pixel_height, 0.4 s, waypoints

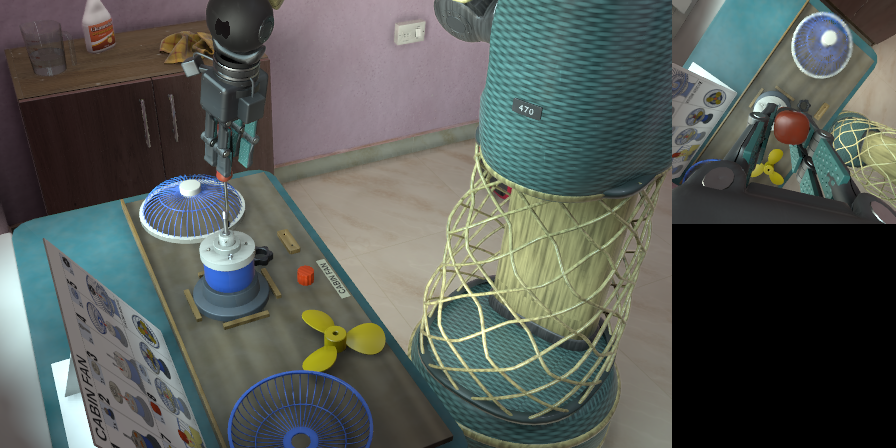R -151 584 967, -15 98 15, 71 0 71, 29. Camera 864, 1 59 81, 100 -2 0

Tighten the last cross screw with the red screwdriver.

R242149283500397498490
